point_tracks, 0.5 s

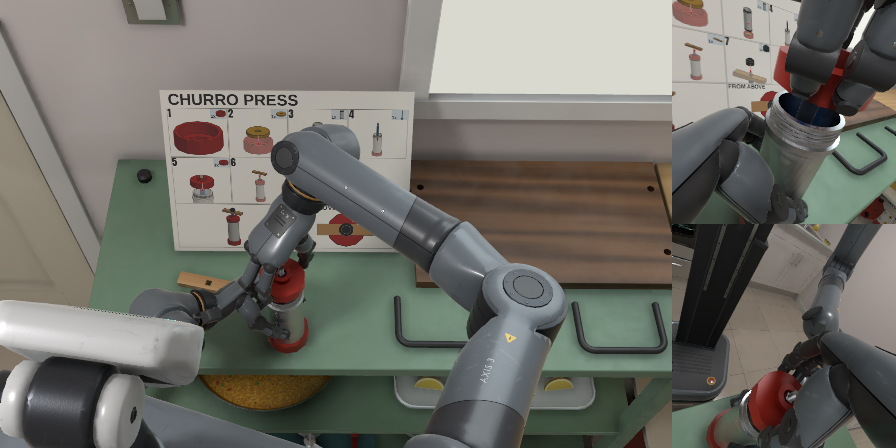R -79 78 1172, 0 55 83, -74 55 -37, 62, tips 17 8 124, 27 87 125, 6 87 124, -14 42 56. L -78 147 1277, 76 51 41, -26 81 -53, 48, tips 17 -14 124, 26 -76 125, 6 -80 125, -14 -43 56. Base. Camera 1223, 0 -55 -84
0: (277.7, 231.8, 1.072)
1: (303.3, 259.8, 1.187)
2: (260.9, 291.8, 1.157)
3: (0.017, 0.008, 0.124)
4: (0.027, 0.087, 0.125)
5: (0.006, 0.087, 0.124)
6: (-0.014, 0.042, 0.056)
10: (227.4, 277.8, 1.228)
11: (281.1, 331.9, 1.259)
12: (293.4, 295.6, 1.295)
13: (0.017, -0.014, 0.124)
14: (0.026, -0.076, 0.125)
15: (0.006, -0.080, 0.125)
16: (-0.014, -0.043, 0.056)
base: (0.000, 0.000, 0.000)

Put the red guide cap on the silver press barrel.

0: (278.0, 237.0, 1.082)
1: (299.8, 266.9, 1.195)
2: (265.1, 293.2, 1.169)
3: (0.018, 0.029, 0.122)
4: (0.026, 0.076, 0.125)
5: (0.006, 0.076, 0.123)
6: (-0.013, 0.043, 0.056)
10: (227.4, 277.7, 1.229)
11: (282.5, 327.9, 1.263)
12: (292.1, 299.4, 1.291)
13: (0.020, -0.040, 0.119)
14: (0.026, -0.064, 0.123)
15: (0.005, -0.066, 0.122)
16: (-0.013, -0.042, 0.057)
